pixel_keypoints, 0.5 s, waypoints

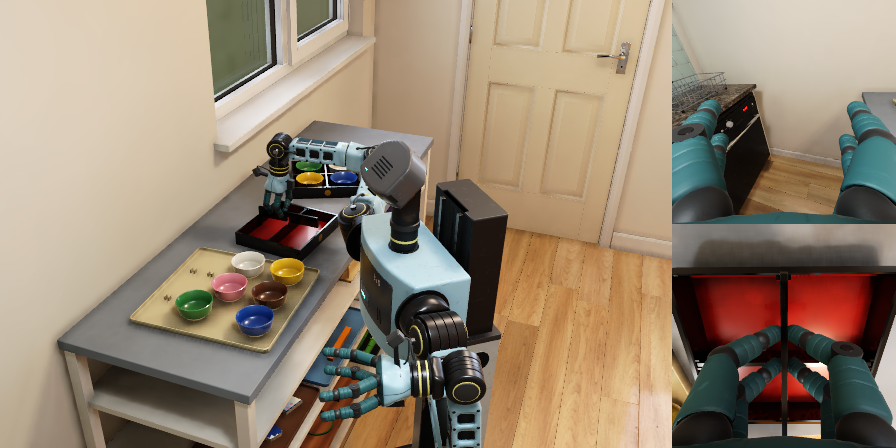R -182 -41 2179, -8 85 52, 46 -43 78, 0, tips 19 -8 130, 19 9 131, -19 8 131, -19 -8 130. L -11 262 1160, -100 5 5, 3 -36 93, 112, tips 19 66 131, 19 -66 131, -19 -66 131, -19 66 131. Base. Camera 1928, 0 -87 -49

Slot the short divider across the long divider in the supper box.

R442432502439484504442481501t500512495i500482491m500482491r500517491 L565730500 B500500500
